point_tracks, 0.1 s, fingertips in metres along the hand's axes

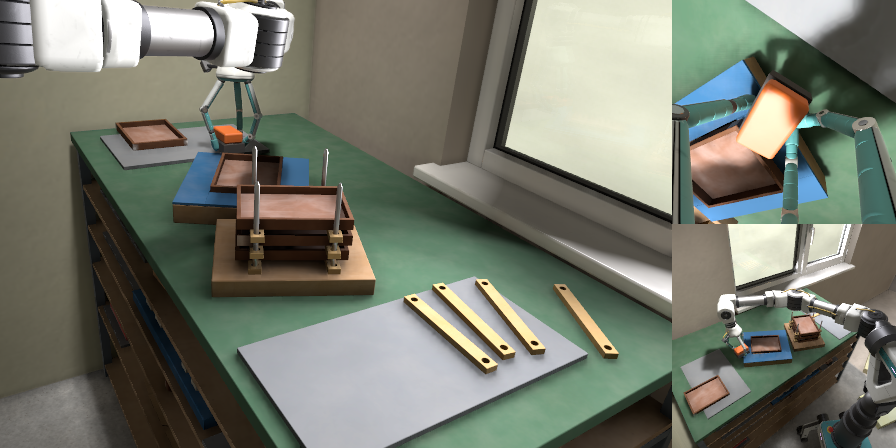R -231 -179 1299, -7 95 30, 82 -11 55, 35, tips 0 -43 199, 5 14 194, -4 14 194. Base. Camera 1290, 8 -89 -44
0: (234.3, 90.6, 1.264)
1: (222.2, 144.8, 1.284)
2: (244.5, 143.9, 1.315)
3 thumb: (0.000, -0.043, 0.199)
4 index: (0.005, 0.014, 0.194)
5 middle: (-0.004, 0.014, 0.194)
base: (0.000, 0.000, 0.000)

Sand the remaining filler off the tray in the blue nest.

0: (243.6, 92.9, 1.257)
1: (234.3, 147.2, 1.282)
2: (250.6, 146.5, 1.304)
3 thumb: (0.000, -0.009, 0.191)
4 index: (-0.005, -0.006, 0.187)
5 middle: (0.004, -0.010, 0.186)
